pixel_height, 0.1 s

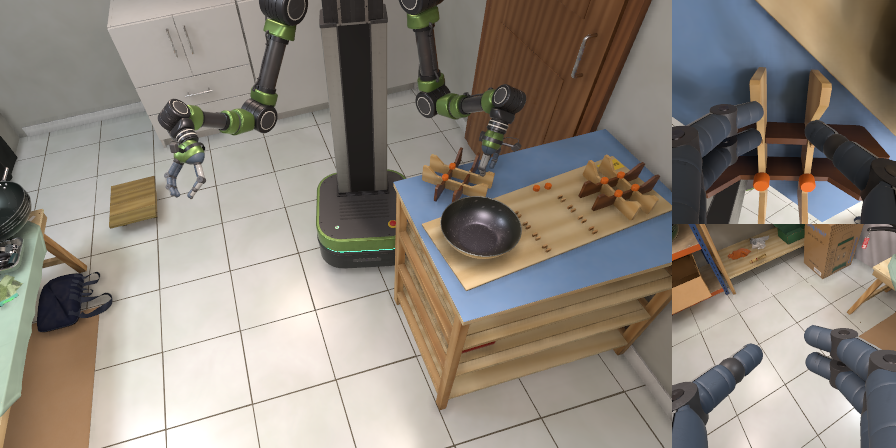R -523 939 948, -19 57 -80, -97 0 24, 32, tips 0 -25 146, 12 24 147, -12 24 147. L 407 1098 1140, -2 100 -1, -56 -2 -83, 32, tips 0 25 145, 12 -24 147, -12 -24 146. Base. Camera 1206, -6 76 65, 100 8 0

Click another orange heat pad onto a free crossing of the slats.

R182191267500500500501t500500501i500500500m500500500 L506167109503484498499t500500500i500500500m500500500 B500500500
